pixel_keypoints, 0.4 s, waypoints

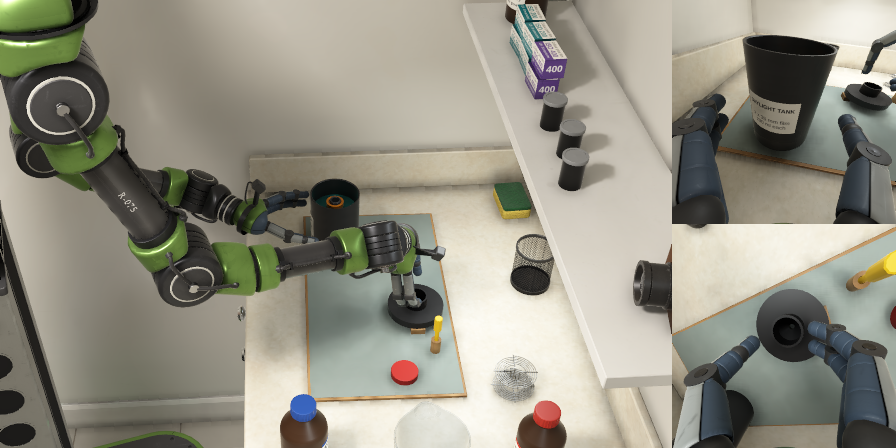R 151 118 1737, 27 62 74, -22 79 -58, 53, tips 0 -36 146, 12 34 147, -12 35 147. L -63 -10 1883, 96 6 28, 18 64 -75, 125, tips 0 71 146, 12 -71 147, -12 -71 147. Base. Camera 1304, 1 -76 -65

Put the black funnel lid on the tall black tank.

R582531514583577513575620504i500500500m500501500 L440487508501524511489465506t500492502i500506501m500507501 B500500500
